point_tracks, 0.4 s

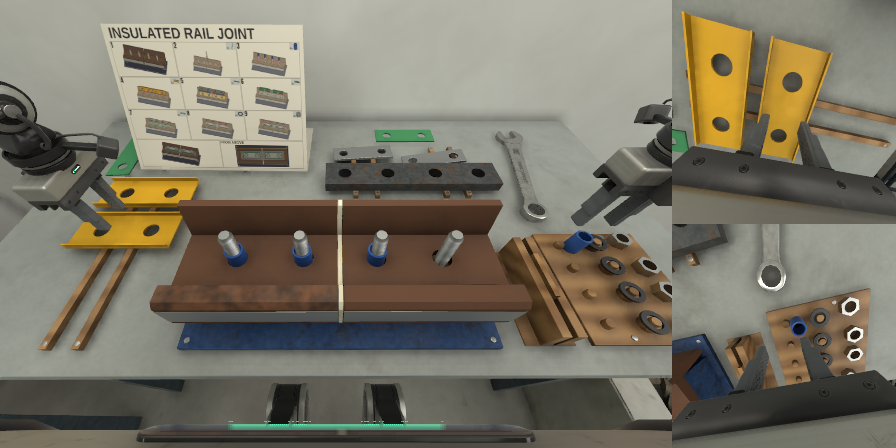R 431 -11 422, 0 61 80, 100 0 1, 46. L -424 -20 480, -1 60 80, 0 80 -60, 40. Base. Head 0 53. Camera 439, 0 -61 -80
0: (674.7, 157.0, 0.327)
1: (577.6, 216.2, 0.422)
2: (617.4, 216.1, 0.422)
10: (51.3, 161.2, 0.384)
11: (98.6, 225.3, 0.462)
12: (115.7, 200.3, 0.498)
base: (0.000, 0.000, 0.000)
head: (0.000, 0.921)

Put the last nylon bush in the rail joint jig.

0: (677.4, 165.3, 0.344)
1: (583.6, 220.1, 0.440)
2: (621.9, 219.9, 0.440)
10: (51.3, 161.3, 0.384)
11: (98.6, 225.4, 0.462)
12: (115.7, 200.3, 0.498)
